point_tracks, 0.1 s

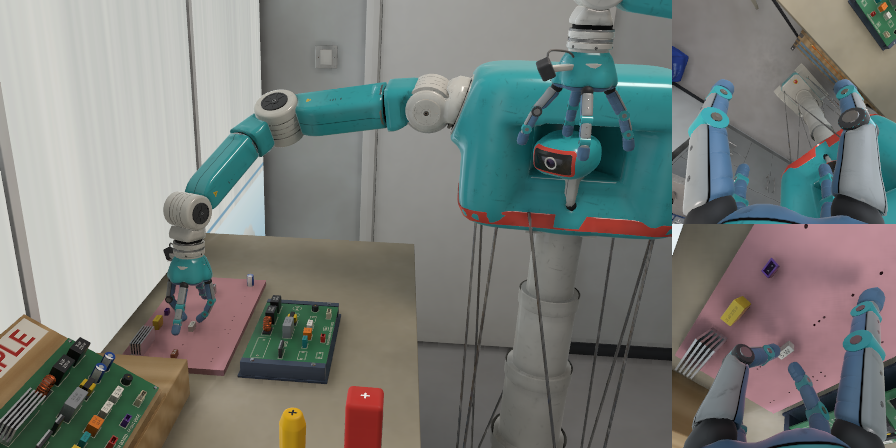R -286 181 1260, -3 97 25, 99 5 -9, 17, tips 0 -15 123, 91 0 113, 0 16 123, -91 0 113. L 346 -121 922, -2 93 36, -98 -8 17, 126, tips 0 73 123, 73 0 123, 0 -73 123, -73 0 123. Base. Camera 1512, 2 -93 -35
0: (188.4, 256.8, 1.230)
1: (181.2, 314.2, 1.262)
2: (199.6, 315.3, 1.259)
3: (0.000, -0.015, 0.123)
4: (0.091, 0.000, 0.113)
5: (0.000, 0.016, 0.123)
6: (-0.091, 0.000, 0.113)
10: (587.0, 54.2, 0.879)
11: (522.0, 136.6, 0.935)
12: (627.6, 142.5, 0.909)
13: (0.000, 0.073, 0.123)
14: (0.073, 0.000, 0.123)
15: (0.000, -0.073, 0.123)
16: (-0.073, 0.000, 0.123)
base: (0.000, 0.000, 0.000)

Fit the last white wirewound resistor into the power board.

0: (188.3, 257.0, 1.231)
1: (181.1, 314.4, 1.262)
2: (199.5, 315.5, 1.259)
4: (0.094, 0.000, 0.110)
6: (-0.095, 0.000, 0.109)
10: (587.0, 54.2, 0.880)
11: (522.0, 136.6, 0.935)
12: (627.6, 142.5, 0.909)
